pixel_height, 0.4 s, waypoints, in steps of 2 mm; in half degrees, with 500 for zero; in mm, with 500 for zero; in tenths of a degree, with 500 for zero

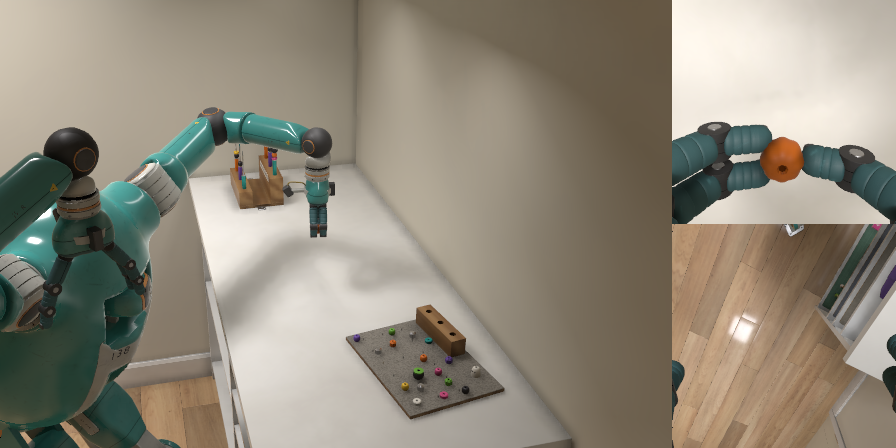R -364 606 1007, -1 100 0, 71 0 71, 126, tips 0 -75 146, 12 74 147, -12 74 147. L -42 841 1719, 0 100 0, -6 0 100, 15, tips 0 18 129, 12 -15 131, -12 -15 130. Base. Camera 1772, 0 43 90, 100 0 0

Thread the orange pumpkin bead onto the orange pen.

R092299583 L317232466500500500485t500497499i500502499m500502499 B489513500
